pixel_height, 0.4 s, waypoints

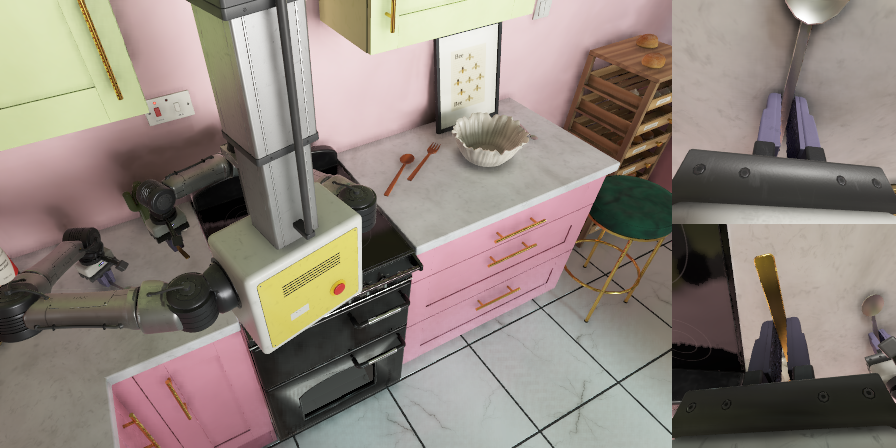R -497 897 891, 0 100 0, -73 0 -69, 10. L -755 1043 888, 0 100 0, -47 0 -88, 10. Base. Camera 1055, -3 69 73, 100 5 0

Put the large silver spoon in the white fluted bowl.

R175242158500500500490 L104276023500500500490 B500500500
